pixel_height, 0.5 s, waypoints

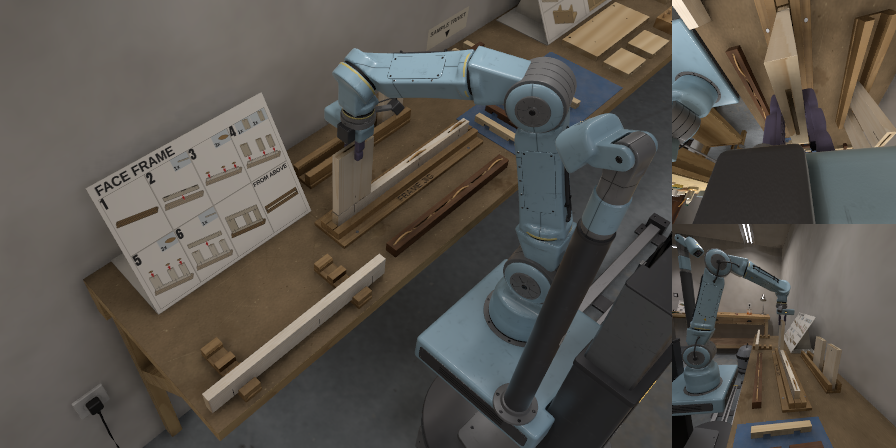R 42 936 992, 0 100 0, -69 0 72, 18. Base. Camera 1158, 0 76 65, 100 0 0

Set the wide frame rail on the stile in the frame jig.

R356154216500500500513 B500500500
